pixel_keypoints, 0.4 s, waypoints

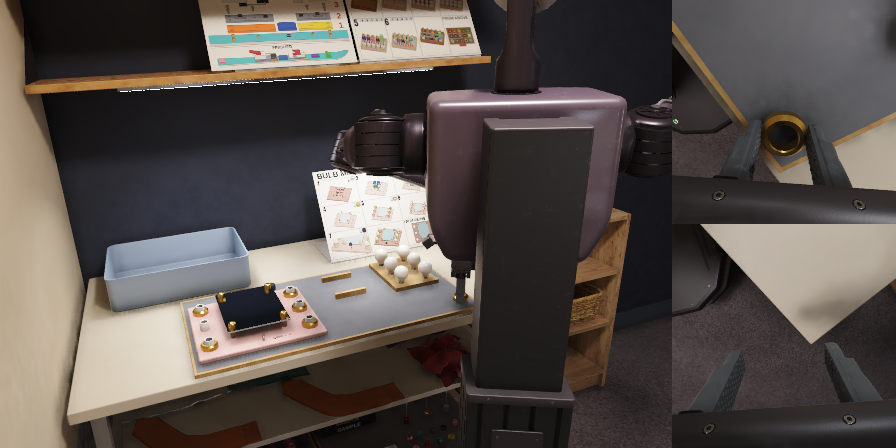R 589 55 1364, 4 94 34, 28 -33 90, 69. L 323 182 1353, 5 94 34, 26 -34 90, 38. Base. Camera 1459, -4 -94 -34

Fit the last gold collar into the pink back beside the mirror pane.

R728465500725540500721521500 L599515479599578467598583492 B500500500
